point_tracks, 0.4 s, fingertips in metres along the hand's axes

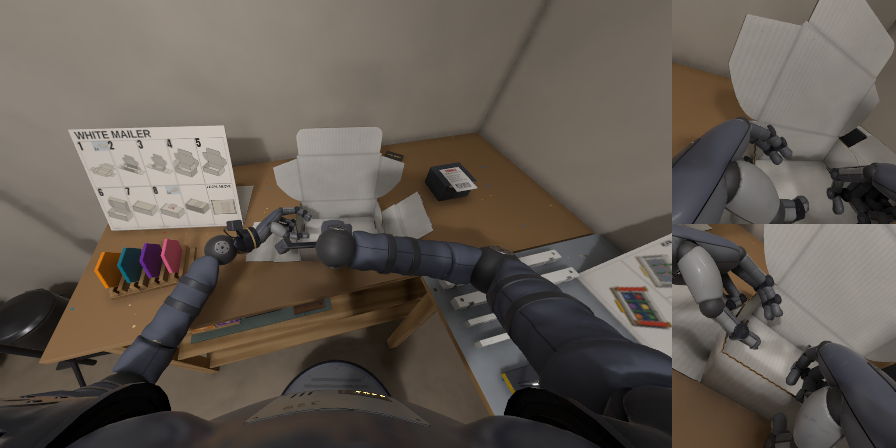R -16 68 621, 0 57 82, -1 -82 57, 19, tips 17 22 107, 17 71 107, 7 42 73, -10 41 64, -21 40 58. L -88 7 642, 94 20 28, -2 85 -53, 45, tips 18 -17 125, 24 -77 125, 7 -77 125, -10 -41 65, -21 -39 59. Base. Head 1 52. Camera 586, 0 -62 -79
0: (328.0, 222.7, 0.522)
1: (329.3, 253.8, 0.609)
2: (329.3, 241.4, 0.632)
3 thumb: (0.017, 0.022, 0.107)
4 index: (0.017, 0.071, 0.107)
5 middle: (0.007, 0.042, 0.073)
6 ring: (-0.010, 0.041, 0.064)
7 little: (-0.021, 0.040, 0.058)
10: (261.2, 216.5, 0.609)
11: (303.3, 235.3, 0.625)
12: (305.4, 215.9, 0.660)
13 thumb: (0.018, -0.017, 0.125)
14 index: (0.024, -0.077, 0.125)
15 middle: (0.007, -0.077, 0.125)
16 ring: (-0.010, -0.041, 0.065)
17 little: (-0.021, -0.039, 0.059)
base: (0.000, 0.000, 0.000)
head: (0.010, 0.906)

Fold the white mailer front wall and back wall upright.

0: (330.1, 212.3, 0.498)
1: (331.1, 246.9, 0.584)
2: (330.7, 233.6, 0.608)
5 middle: (0.006, 0.045, 0.081)
6 ring: (-0.010, 0.040, 0.066)
7 little: (-0.021, 0.040, 0.059)
10: (262.1, 217.6, 0.614)
11: (303.6, 236.4, 0.630)
12: (305.8, 216.8, 0.666)
13 thumb: (0.015, -0.016, 0.125)
14 index: (0.024, -0.076, 0.125)
15 middle: (0.006, -0.076, 0.125)
17 little: (-0.021, -0.039, 0.058)
